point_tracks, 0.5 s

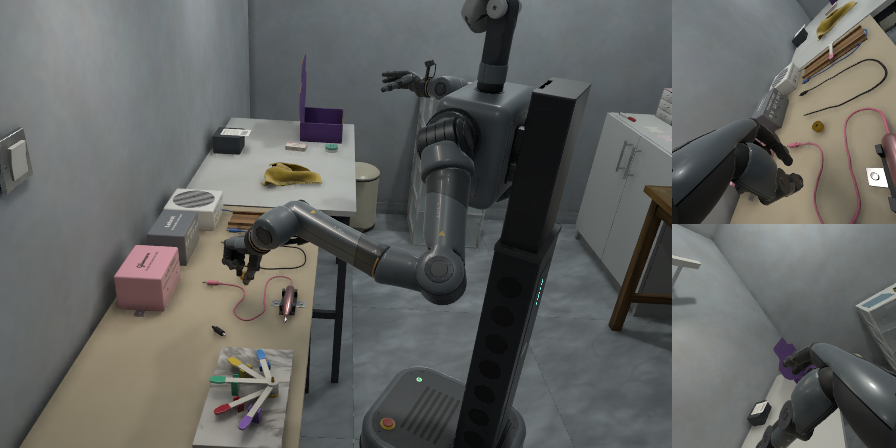R 166 -469 1846, -97 12 21, 11 -54 83, 96, tips 17 -13 122, 29 106 123, 6 107 125, -18 107 121. L -227 121 1309, -27 86 43, 58 51 -64, 3, tips 26 -30 124, 25 -63 125, 6 -36 73, -12 -33 68. Camera 818, 5 -88 -46
0: (420.8, 75.9, 1.821)
1: (384.0, 88.2, 1.798)
2: (385.3, 76.8, 1.895)
3: (0.017, -0.013, 0.122)
4: (0.029, 0.106, 0.123)
5: (0.006, 0.107, 0.125)
6: (-0.018, 0.107, 0.121)
10: (249.5, 230.7, 1.257)
11: (241.3, 276.8, 1.302)
12: (236.7, 271.2, 1.316)
13: (0.026, -0.030, 0.124)
14: (0.025, -0.063, 0.125)
15: (0.006, -0.036, 0.073)
16: (-0.012, -0.033, 0.068)

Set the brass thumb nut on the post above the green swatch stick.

0: (420.7, 76.0, 1.821)
1: (384.0, 88.2, 1.798)
2: (385.3, 76.8, 1.895)
10: (237.1, 217.7, 1.349)
11: (241.4, 261.4, 1.399)
12: (235.1, 257.9, 1.412)
13: (0.025, -0.029, 0.124)
15: (0.006, -0.036, 0.074)
16: (-0.013, -0.033, 0.069)
